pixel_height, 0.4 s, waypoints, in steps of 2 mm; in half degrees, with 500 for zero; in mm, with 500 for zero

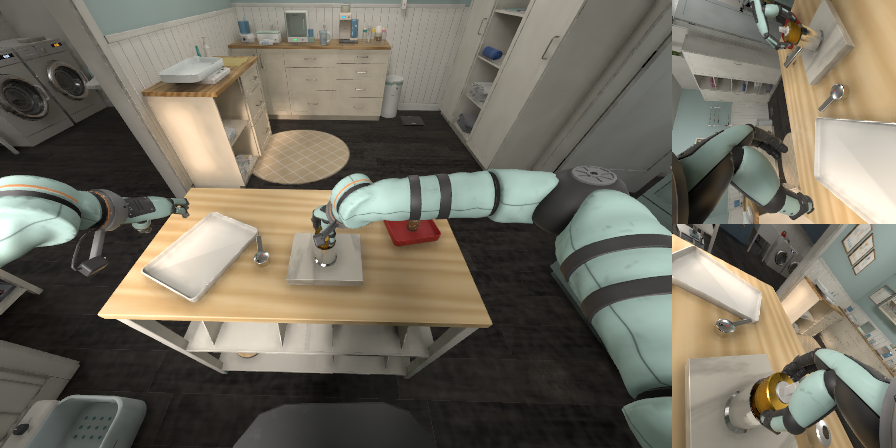R -26 425 355, 0 100 -1, -53 1 85, 42, tips 13 14 104, 18 68 105, 3 67 105. L -365 350 333, -39 82 42, -74 -1 -67, 59, tips 13 -4 104, 18 -75 106, 3 -75 105. Camera 1352, 0 73 68, 100 0 0

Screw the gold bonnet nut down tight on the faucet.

R324234464500603499485t501510499i499490499m500495499 L165220501500500500501t500499500i500500500m500500500
